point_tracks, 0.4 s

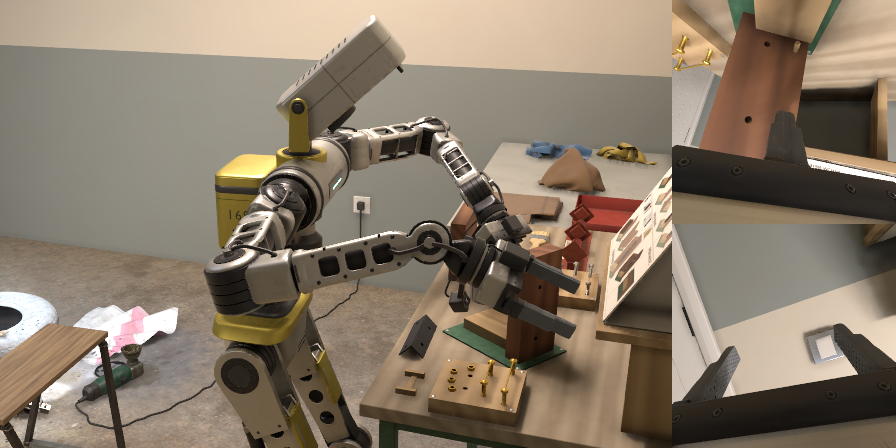R 320 113 1147, 90 42 -11, 30 -42 86, 110. L 404 98 1753, 45 81 -38, 81 -19 55, 0. Base. Camera 1667, 0 -94 -33
0: (486.5, 267.4, 1.160)
1: (563.6, 329.4, 1.092)
2: (569.1, 281.9, 1.203)
10: (496.7, 223.6, 1.799)
11: (529.7, 268.5, 1.759)
12: (523.2, 270.7, 1.748)
base: (0.000, 0.000, 0.000)

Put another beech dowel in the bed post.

0: (486.5, 267.4, 1.160)
1: (563.6, 329.4, 1.092)
2: (569.1, 281.8, 1.203)
10: (498.5, 224.2, 1.795)
11: (531.5, 269.3, 1.755)
12: (525.0, 271.4, 1.744)
